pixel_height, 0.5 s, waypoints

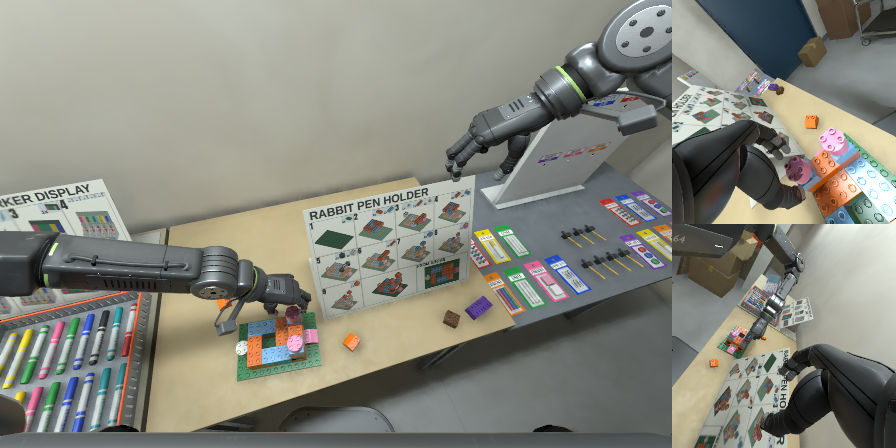R 218 279 319, 0 100 0, -100 0 6, 51, tips 13 8 105, 20 71 105, 6 71 105, -8 34 55, -18 33 50. L -103 573 217, -3 100 0, -98 -3 -19, 42, tips 13 -12 104, 20 -66 106, 5 -67 106, -8 -34 51, -19 -34 46. Base. Head 0 52. Camera 701, 0 79 62, 100 0 0

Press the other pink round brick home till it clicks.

R477172422500501499501t500500500i501501500m500500500r500500500l501500499 L275311124497502507509t500505500i500495500m500496500r500500504l501501503 B499500500 E501501
